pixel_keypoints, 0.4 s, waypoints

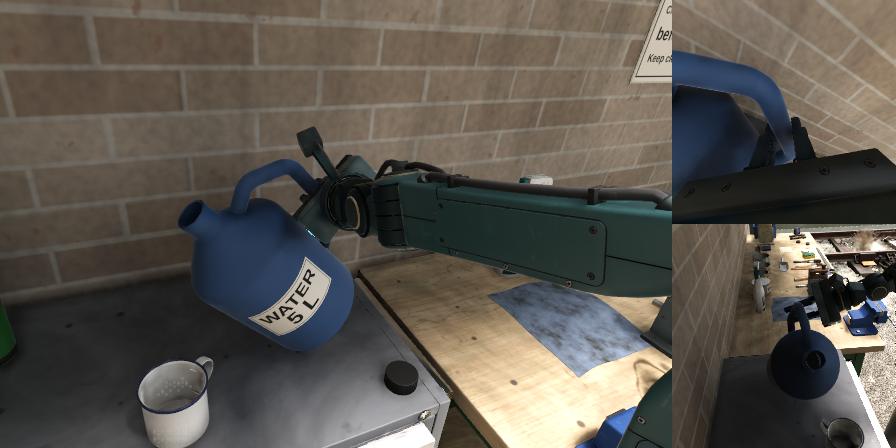R -32 -46 651, -34 -14 93, 65 -75 13, 22. Camera 548, 7 -88 -47

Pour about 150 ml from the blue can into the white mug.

R507452449473446460481429453
